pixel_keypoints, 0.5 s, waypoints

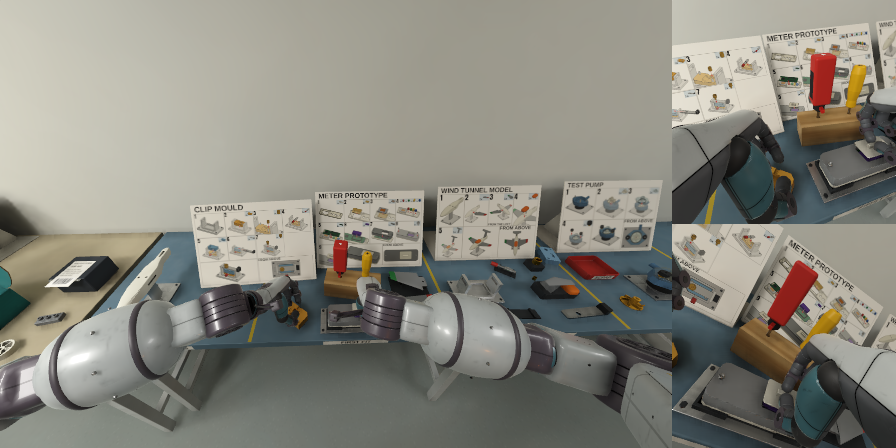R 85 259 689, 0 73 69, 9 -68 72, 0, tips 24 46 133, 27 69 136, 9 55 78. L -112 251 659, 43 71 56, 4 61 -79, 12, tips 24 -35 133, 26 -81 136, 9 -54 93. Base. Camera 688, 0 -79 -61

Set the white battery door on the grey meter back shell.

R530598514526633511526623511t501505498i501496498m500500500 L438592500461635494462616505t500500500i500499500m499500500 B500500500
